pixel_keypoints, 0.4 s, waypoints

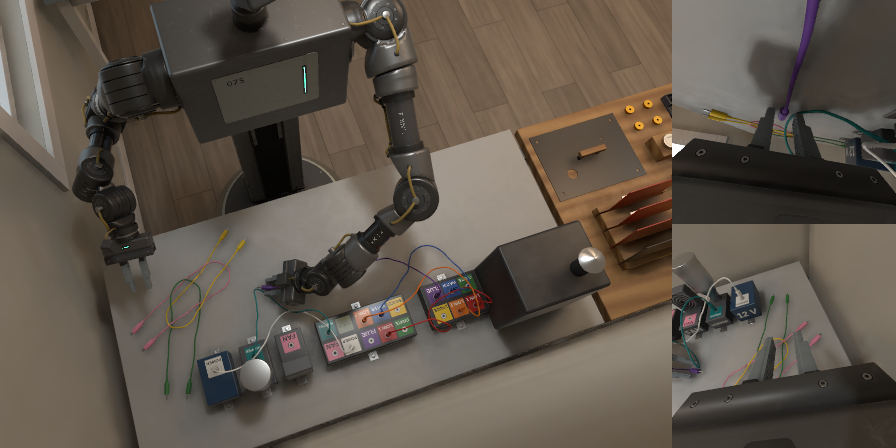R -472 148 1347, 20 94 28, -97 23 -10, 26. L -177 170 1495, -72 20 66, -5 94 -34, 26. Base. Camera 1489, 2 -33 -94

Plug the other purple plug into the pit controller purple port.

R291521500 L464584500434598503434587497 B500500499
